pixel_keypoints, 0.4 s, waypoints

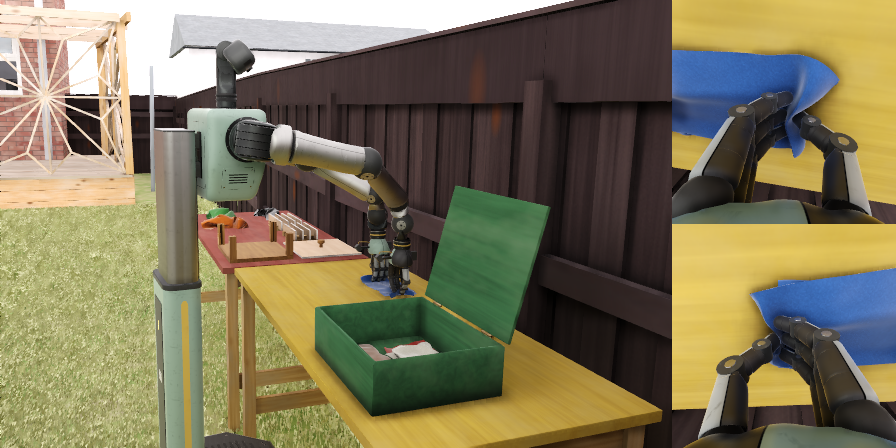R 225 227 2199, -1 98 19, -37 -19 91, 0, tips 0 -12 145, 23 -2 145, 0 4 148, -23 -1 146. L 159 198 2356, 2 100 9, -37 -7 93, 3, tips 0 18 145, 23 1 146, 0 -3 148, -23 1 146. Base. Camera 634, 1 -98 -18

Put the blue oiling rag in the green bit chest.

R566547493567599491564596495t500510496i500498499m500491496r500497499 L541531501540578499541578503t500491497i500503498m500507497r500503499 B500500500
